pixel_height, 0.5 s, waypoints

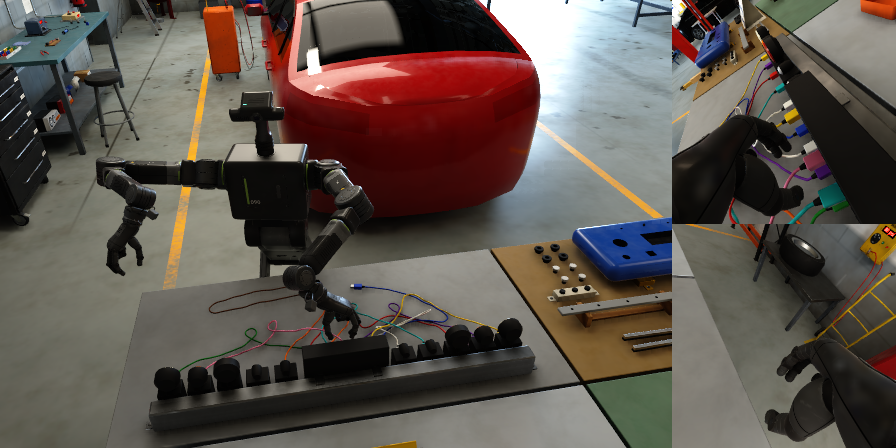R -676 972 1274, 9 99 -10, -70 -1 -71, 44, tips 15 17 124, 23 76 125, 7 76 126, -10 41 66, -21 39 60. L -21 1078 1068, 2 99 -13, -99 0 -16, 44, tips 15 -17 125, 24 -76 125, 6 -76 125, -10 -40 66, -21 -39 59. Base. Camera 1191, -2 55 84, 100 3 0

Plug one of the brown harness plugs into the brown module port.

R129266219500500500501t500500500i501500500m500499499r500500500l500501500 L329304137500459500499t500500500i500500500m500499500r500500499l500500500 B500500500
